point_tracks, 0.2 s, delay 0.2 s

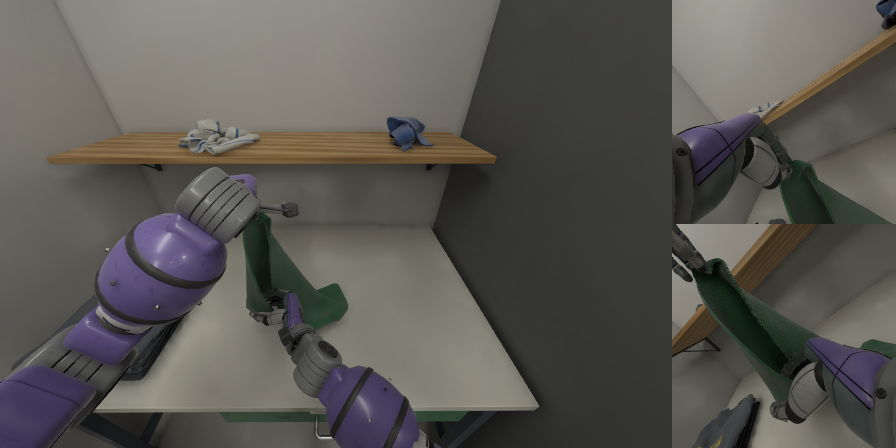R -186 201 553, -92 7 38, 29 -54 79, 30, tips 15 24 124, 21 69 125, 4 69 126, -13 67 122. L -178 -23 486, -14 47 87, 27 87 -42, 0, tips 16 -43 122, 19 -58 125, 4 -57 125, -13 -51 122. Base. Head 0 34. Camera 1451, 0 -83 -56
0: (301.7, 308.0, 0.508)
1: (253.9, 312.9, 0.533)
2: (264.9, 296.3, 0.573)
3: (0.015, 0.024, 0.124)
4: (0.021, 0.069, 0.125)
5: (0.004, 0.069, 0.126)
6: (-0.013, 0.067, 0.122)
10: (240.3, 176.3, 0.381)
11: (253.3, 216.3, 0.481)
12: (252.3, 208.5, 0.490)
13: (0.016, -0.043, 0.122)
14: (0.019, -0.058, 0.125)
15: (0.004, -0.057, 0.125)
16: (-0.013, -0.051, 0.122)
base: (0.000, 0.000, 0.000)
head: (-0.001, 0.599)

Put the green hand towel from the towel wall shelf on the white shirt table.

0: (301.7, 308.1, 0.507)
1: (254.9, 311.3, 0.537)
2: (263.9, 297.8, 0.569)
3: (0.016, 0.033, 0.123)
4: (0.021, 0.063, 0.125)
5: (0.004, 0.064, 0.125)
6: (-0.013, 0.061, 0.122)
10: (240.2, 176.3, 0.381)
11: (253.3, 216.3, 0.481)
12: (252.3, 208.5, 0.490)
13: (0.019, -0.066, 0.111)
14: (0.020, -0.040, 0.118)
15: (0.005, -0.048, 0.121)
16: (-0.013, -0.052, 0.122)
head: (-0.003, 0.598)
